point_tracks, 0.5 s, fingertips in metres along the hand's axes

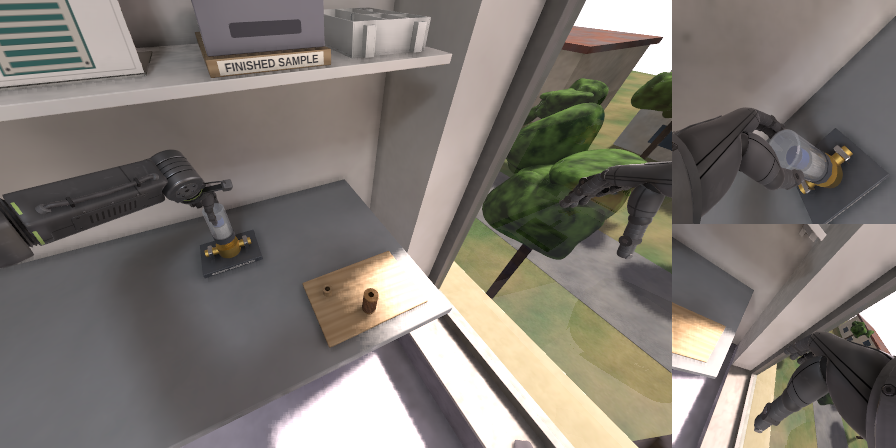R 360 0 358, 0 72 69, -6 -69 72, 81, tips 13 -10 103, 18 89 104, 3 90 105, -11 90 102, -24 88 86. L -309 -25 651, 1 72 69, 36 64 -68, 45, tips 13 -12 104, 20 -69 105, 5 -69 105, -9 -35 47, -18 -35 43. Base. Camera 1411, 0 -72 -69
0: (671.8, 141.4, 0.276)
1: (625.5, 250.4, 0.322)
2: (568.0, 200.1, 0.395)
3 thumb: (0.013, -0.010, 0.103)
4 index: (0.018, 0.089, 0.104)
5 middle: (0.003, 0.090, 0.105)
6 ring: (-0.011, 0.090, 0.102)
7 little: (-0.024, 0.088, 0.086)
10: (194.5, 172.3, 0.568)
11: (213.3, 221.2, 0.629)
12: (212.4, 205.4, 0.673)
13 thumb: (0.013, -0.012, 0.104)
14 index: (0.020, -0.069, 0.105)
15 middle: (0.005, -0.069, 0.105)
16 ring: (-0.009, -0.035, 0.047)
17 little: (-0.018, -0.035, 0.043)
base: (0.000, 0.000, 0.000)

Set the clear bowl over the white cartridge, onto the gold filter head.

0: (672.0, 141.4, 0.275)
1: (625.6, 250.4, 0.322)
2: (568.1, 200.1, 0.395)
10: (196.0, 176.7, 0.576)
11: (214.2, 222.7, 0.642)
12: (213.7, 210.4, 0.676)
13 thumb: (0.014, -0.028, 0.101)
14 index: (0.019, -0.059, 0.104)
15 middle: (0.005, -0.060, 0.104)
